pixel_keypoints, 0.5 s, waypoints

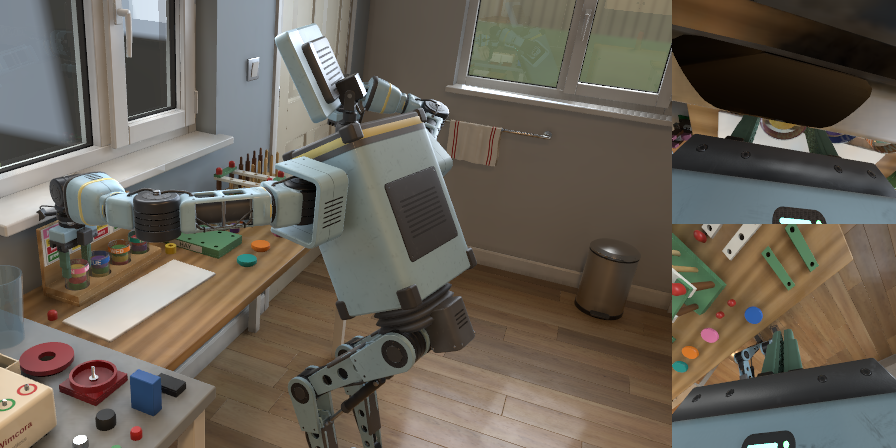R 19 -279 2141, -9 92 39, 74 -20 64, 3. L -652 110 1528, -9 92 38, 37 -33 87, 56. Base. Camera 832, 9 -92 -39

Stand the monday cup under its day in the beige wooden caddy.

R508331500501381498508380502 L238504502252560500232576504 B500500500
